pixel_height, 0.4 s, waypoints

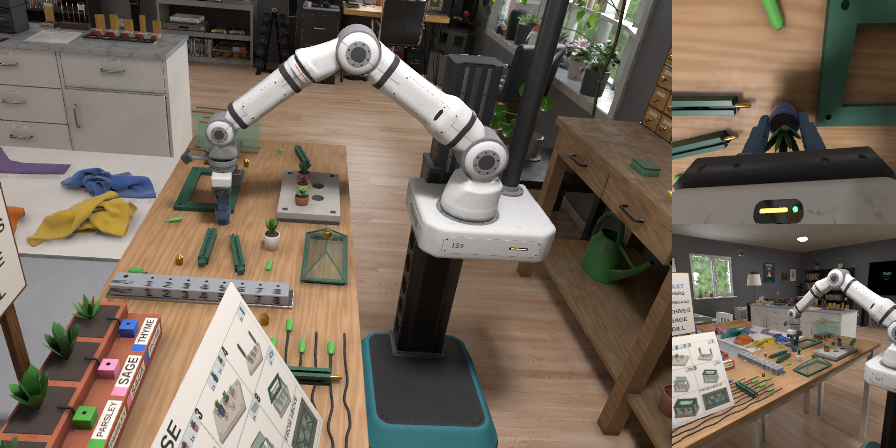R -239 695 1231, -1 100 0, -10 0 99, 39. Base. Camera 733, 4 50 86, 100 -8 0

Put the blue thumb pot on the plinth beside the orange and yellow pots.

R228193086500500500490
